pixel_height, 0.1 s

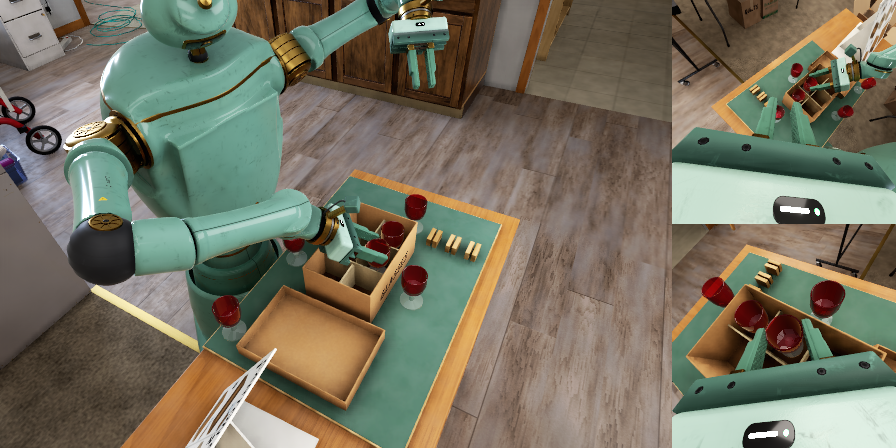R 54 647 588, 76 63 18, 22 1 -98, 49. L 159 414 822, 7 64 -76, -100 0 -9, 20. Base. Camera 759, -3 70 71, 100 4 0

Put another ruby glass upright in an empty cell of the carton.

R374250100500500500490 L423080345 B500500500
